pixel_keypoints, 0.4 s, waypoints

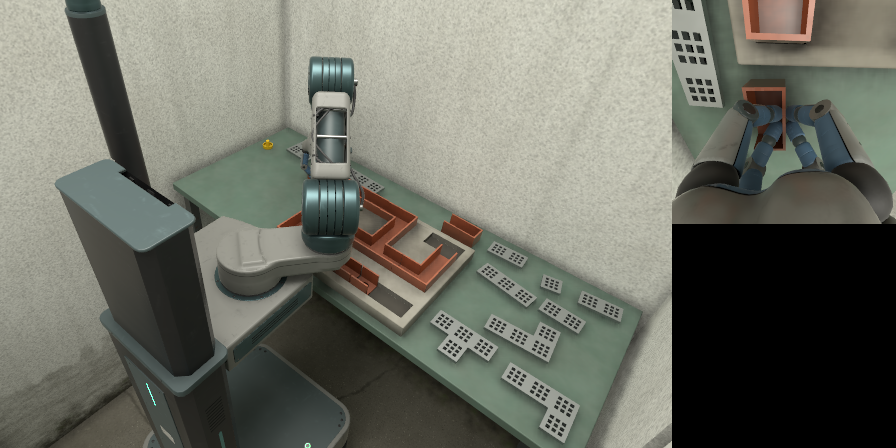R -50 -147 1404, -6 75 66, -99 2 -12, 11, tips 0 -15 158, 15 0 158, 0 15 158, -15 0 158. Base. Camera 857, 6 -75 -66

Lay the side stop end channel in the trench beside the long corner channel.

R485377500486427499480428500t500522487i468500479m500467478r534500478 B500500500
